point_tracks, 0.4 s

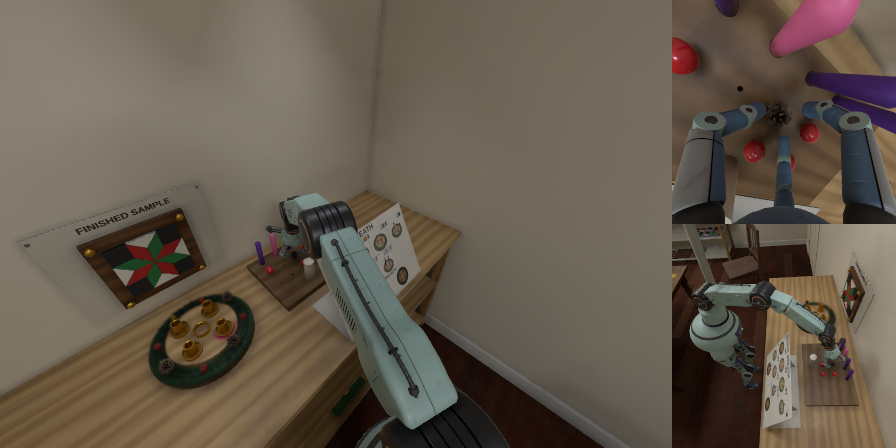R -172 105 1038, -12 59 80, 62 -58 53, 48, tips 0 -32 147, 28 16 147, -27 16 146. Base. Camera 782, 0 -80 -60
0: (292.1, 232.2, 0.942)
1: (286.6, 254.3, 1.020)
2: (298.4, 243.6, 1.055)
3: (0.000, -0.032, 0.147)
4: (0.028, 0.016, 0.147)
5: (-0.027, 0.016, 0.146)
base: (0.000, 0.000, 0.000)

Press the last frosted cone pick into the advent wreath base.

0: (293.0, 237.9, 0.957)
1: (287.4, 259.3, 1.034)
2: (299.1, 248.6, 1.070)
3: (0.000, -0.033, 0.147)
